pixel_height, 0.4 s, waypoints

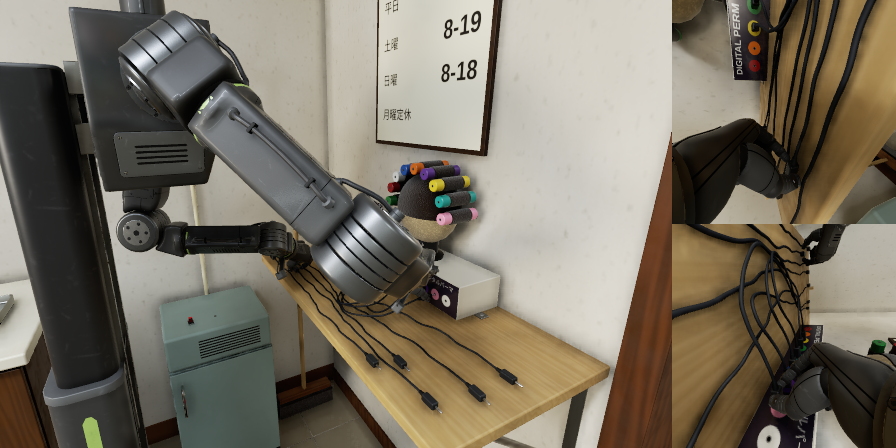R 189 406 763, 61 73 31, -45 0 89, 3, tips 13 27 104, 14 48 106, 6 38 53, -8 35 47, -18 35 43. L -120 429 984, -31 73 61, -89 0 -45, 10, tips 13 -23 105, 13 -55 106, 5 -37 62, -8 -34 55, -18 -33 50. Base. Camera 444, -1 29 96, 100 2 0

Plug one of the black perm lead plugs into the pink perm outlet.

R424294037500500500497t502511497i501489496m500500500r500499501l500500500 L296267014499501501499t500500500i500500500m500500500r500501500l500500500 B500500500
